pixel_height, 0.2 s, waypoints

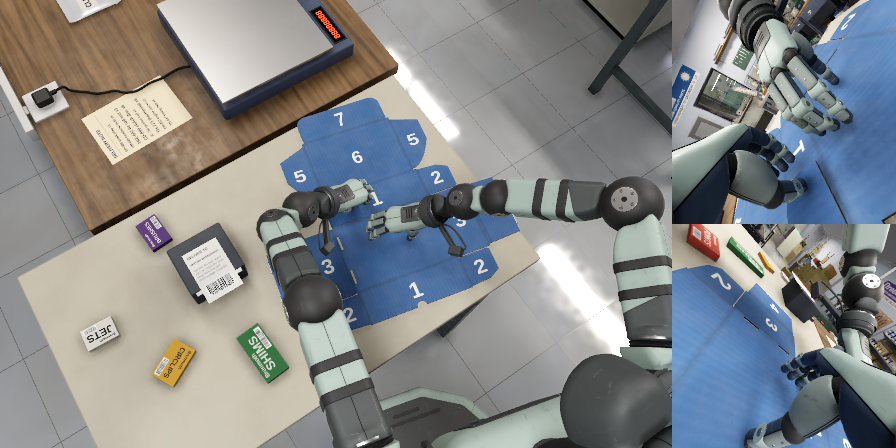R 147 1189 453, -16 99 1, -99 -16 0, 72, tips 13 -3 104, 18 82 105, 3 82 105, -10 82 102. L 75 1183 524, 16 96 25, -85 26 -46, 19, tips 13 -24 104, 18 -56 105, 3 -55 105, -10 -56 102. Base. Camera 1210, 2 93 37, 100 -3 0

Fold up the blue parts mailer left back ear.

R390239001499499504486t499512502i500501500m500500499r500500500 L352199047500500499487t500488496i500506499m500504498r500503500 B500501500
